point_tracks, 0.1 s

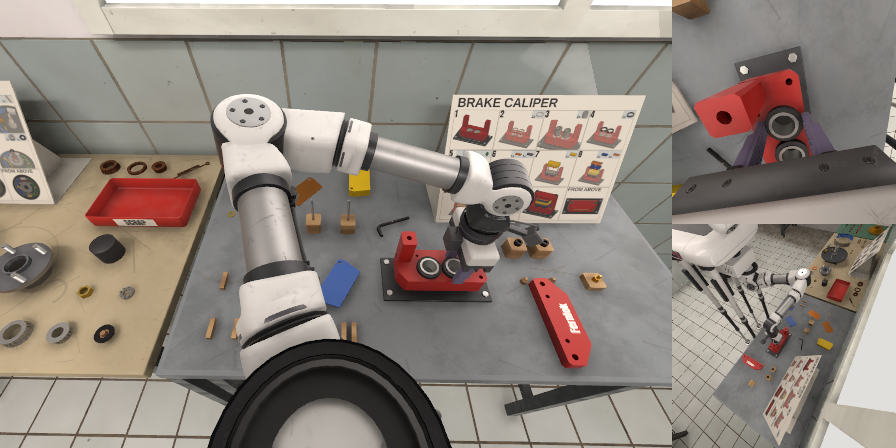R 243 85 606, 0 62 79, -1 79 -62, 49. Base. Head -3 52. Camera 604, 0 -62 -79
0: (476.2, 229.7, 0.511)
1: (450.4, 250.7, 0.627)
2: (458.2, 280.2, 0.584)
base: (0.000, 0.000, 0.000)
head: (-0.051, 0.906)

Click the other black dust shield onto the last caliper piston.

0: (476.6, 229.0, 0.509)
1: (450.1, 248.0, 0.628)
2: (459.2, 282.3, 0.579)
